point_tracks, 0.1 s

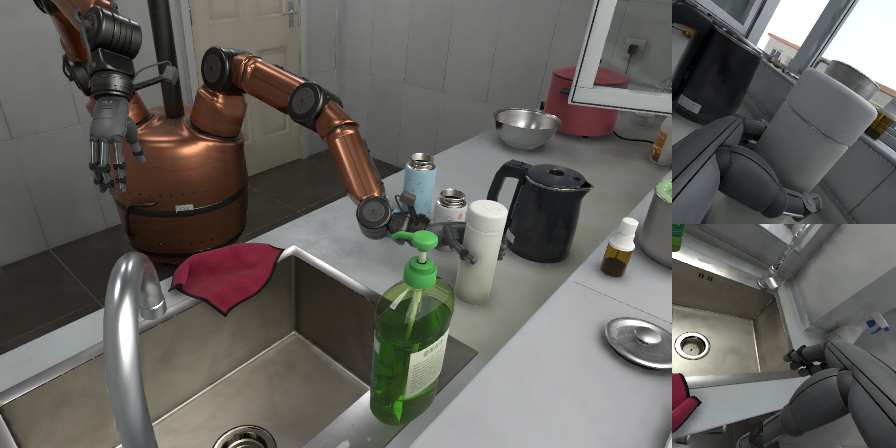R -332 -85 784, 7 83 55, -2 55 -83, 81, tips 13 -10 103, 18 89 104, 3 90 105, -11 90 102. L 265 52 863, 53 53 -67, -85 25 -47, 60, tips 13 -4 104, 17 -76 105, 3 -78 105, -10 -80 102. Camera 575, 2 -86 -50
0: (104.5, 97.7, 0.718)
1: (140.0, 156.7, 0.826)
2: (116.5, 185.6, 0.742)
3: (0.013, -0.010, 0.103)
4: (0.018, 0.089, 0.104)
5: (0.003, 0.090, 0.105)
6: (-0.011, 0.090, 0.102)
10: (439.5, 216.9, 0.942)
11: (468.6, 258.7, 0.844)
12: (500.5, 245.9, 0.881)
13: (0.013, -0.004, 0.104)
14: (0.017, -0.076, 0.105)
15: (0.003, -0.078, 0.105)
16: (-0.010, -0.080, 0.102)

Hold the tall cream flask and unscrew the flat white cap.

0: (98.6, 97.8, 0.718)
1: (139.4, 155.1, 0.827)
2: (114.9, 185.3, 0.745)
10: (439.5, 216.8, 0.942)
11: (470.7, 257.8, 0.846)
12: (498.5, 246.7, 0.879)
13: (0.013, -0.010, 0.104)
14: (0.017, -0.070, 0.105)
15: (0.003, -0.073, 0.105)
16: (-0.010, -0.075, 0.102)
